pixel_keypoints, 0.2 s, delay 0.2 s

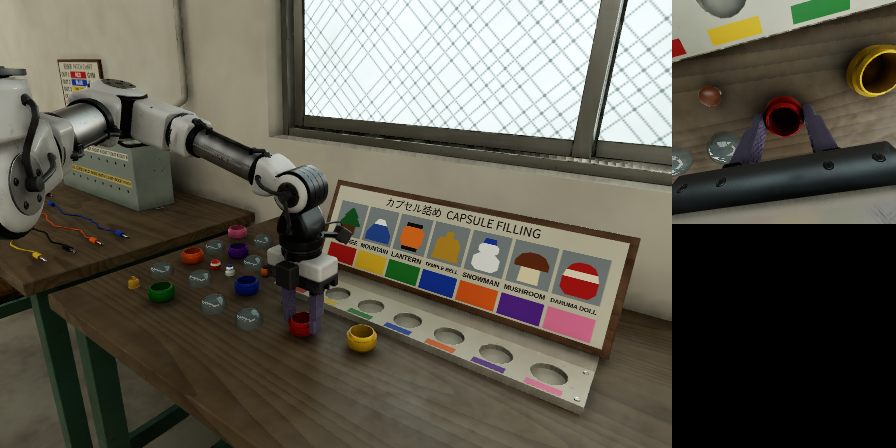R -56 159 727, -1 94 33, 80 21 -56, 45. Base. Camera 416, 2 -94 -33

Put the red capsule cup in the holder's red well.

R465497510454589508480606512 B500500500
